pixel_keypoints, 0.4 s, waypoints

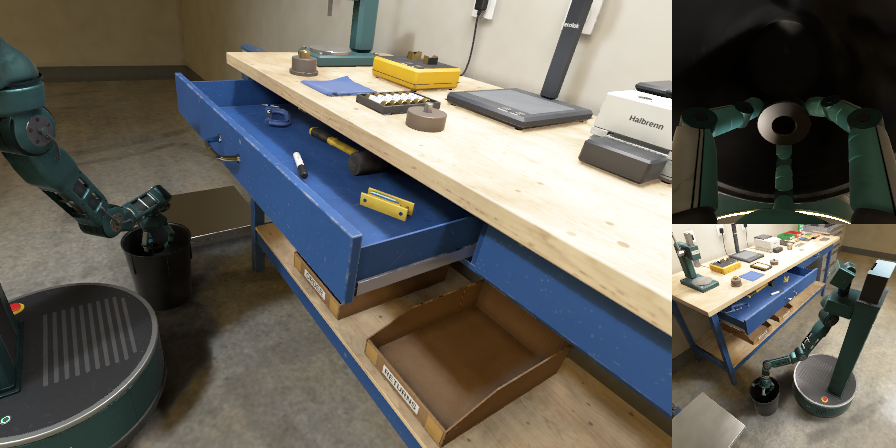R -666 81 1497, -10 86 51, 77 39 -50, 50, tips 0 -33 152, 29 17 152, -29 17 152. Camera 1138, 9 -85 -51

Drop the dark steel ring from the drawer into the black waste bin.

R318511521318546518327556523t500500499i501500500m499500500
